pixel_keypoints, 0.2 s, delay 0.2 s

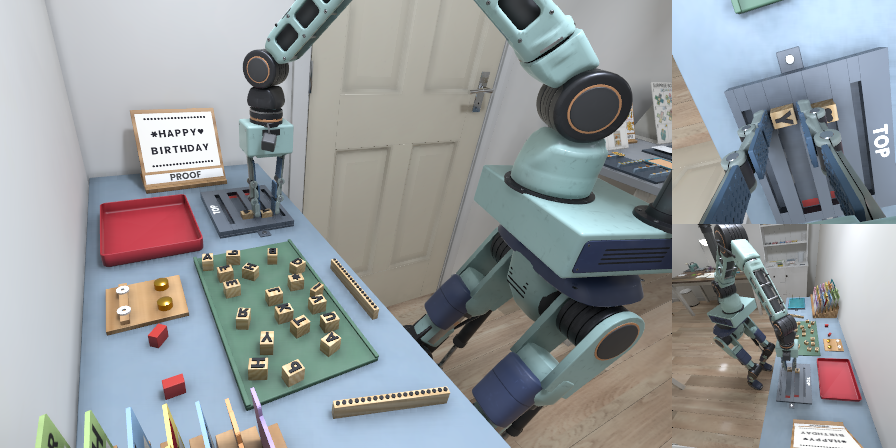R -154 -42 839, -9 87 48, -88 15 -45, 30. Base. Camera 427, 9 -87 -48

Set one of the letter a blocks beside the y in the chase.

R434377449444459454421463451 B500500500
